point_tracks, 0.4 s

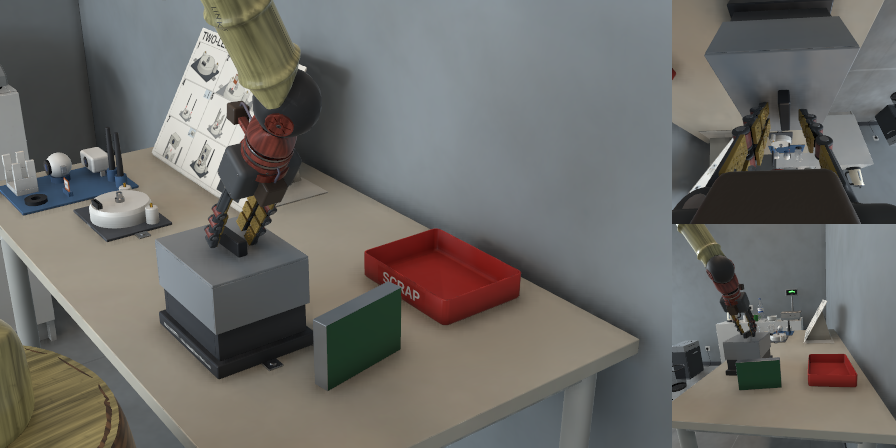R -146 8 1330, -32 55 77, -82 24 -51, 44. Camera 728, -2 -91 -41
0: (252.7, 179.1, 1.237)
1: (250.8, 223.4, 1.346)
2: (211.0, 234.6, 1.314)

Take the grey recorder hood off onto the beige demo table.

0: (252.7, 179.6, 1.238)
1: (237.4, 227.5, 1.336)
2: (224.6, 231.1, 1.325)
